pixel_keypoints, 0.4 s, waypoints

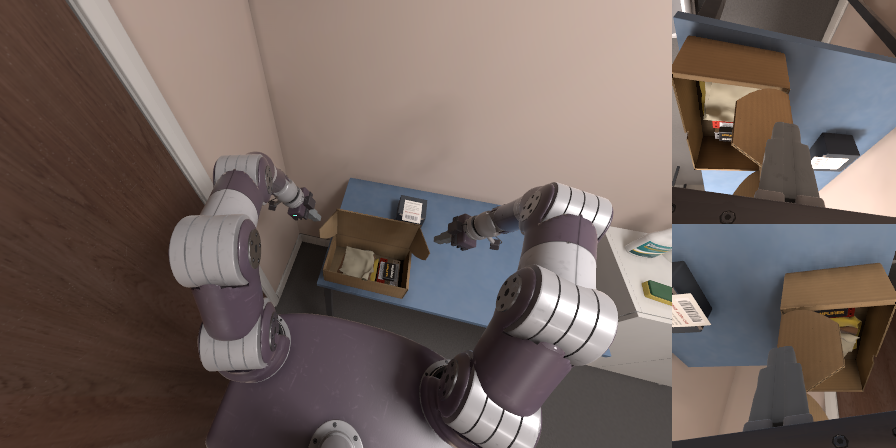R 342 52 845, -40 29 87, -25 88 -41, 0. L -71 -23 902, 46 44 77, 16 -90 41, 0. Base. Camera 1764, 0 -57 -82

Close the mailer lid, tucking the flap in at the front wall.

R628510514598520512597528513 L462461514483482512481494507
